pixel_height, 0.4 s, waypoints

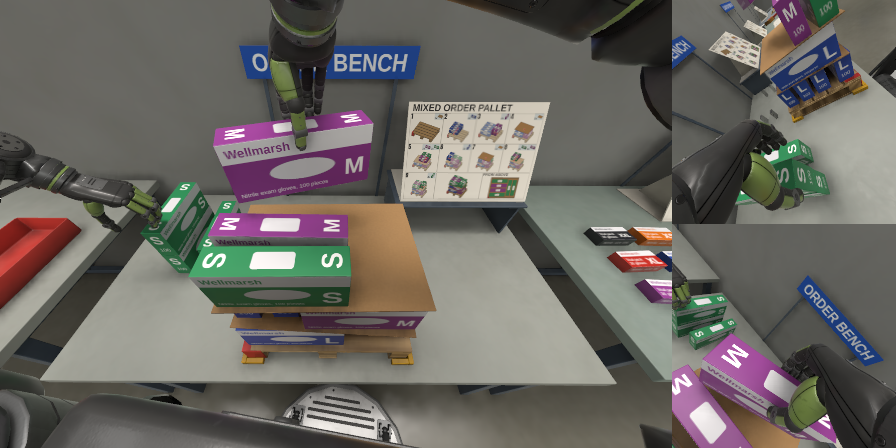R -59 149 330, 0 100 1, -29 -1 96, 46, tips 15 14 124, 21 75 126, 4 76 125, -13 76 122, -28 84 109. L -491 403 372, 0 100 0, -97 0 -24, 68, tips 15 -6 124, 21 -88 125, 4 -88 125, -13 -88 122, -27 -90 109. Base. Camera 656, 0 73 68, 100 0 0

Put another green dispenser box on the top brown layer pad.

R295128508500500501485t502535490i499481495m501489497r500496500 L134224253500500500501i500500500m500500500r500500500l500499500 B488590400
